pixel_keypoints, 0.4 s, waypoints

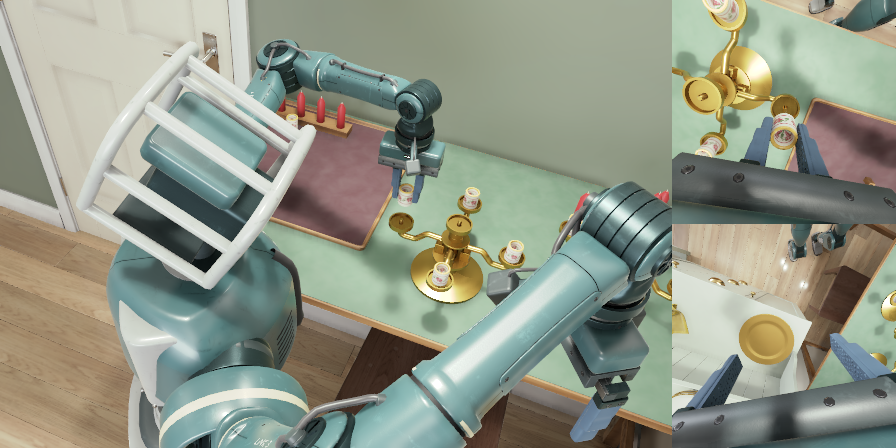R 222 151 661, -4 70 71, -20 -70 68, 110. L 134 -59 1260, -3 71 71, -94 -25 22, 28. Base. Camera 1040, 4 -70 -71

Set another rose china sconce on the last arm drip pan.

R757613500 L573388510557457509578465510 B500500500
